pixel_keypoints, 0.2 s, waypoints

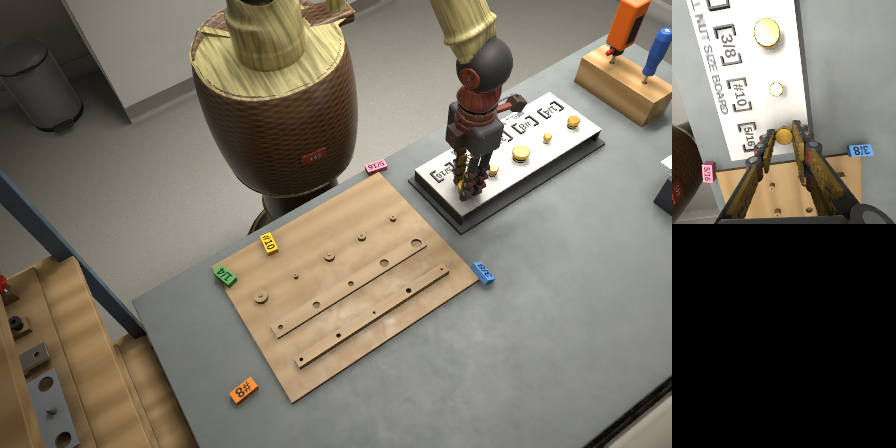R 247 -79 1035, 9 57 81, 44 71 -55, 27. Base. Camera 891, -9 -57 -81

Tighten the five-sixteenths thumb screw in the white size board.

R634370500628430493628442507 B500500500
